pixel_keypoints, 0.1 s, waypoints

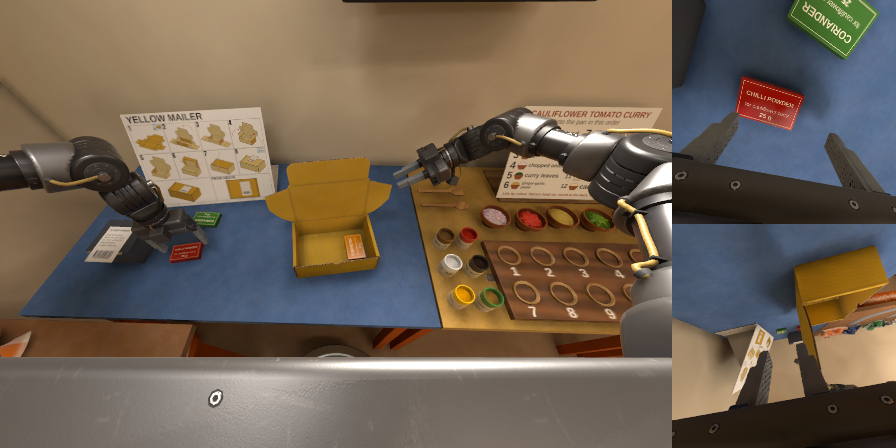R 186 -129 652, -86 38 34, 13 81 -58, 30. L -437 57 644, 1 59 81, 97 -20 14, 100. Base. Head 0 54. Camera 625, 0 -58 -81

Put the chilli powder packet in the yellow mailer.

R604403500 L314491510363523506320533513 B500500500
